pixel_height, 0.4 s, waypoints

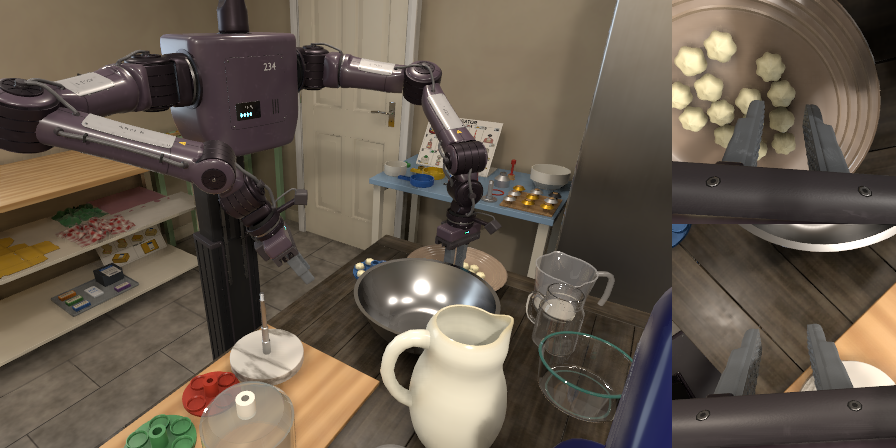R -63 464 755, 51 85 13, 25 0 -97, 35. L 298 564 940, -1 100 0, -82 0 -57, 30. Base. Camera 618, 0 43 90, 100 0 0

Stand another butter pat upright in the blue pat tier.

R304271153 L465269054499492500500 B500500500
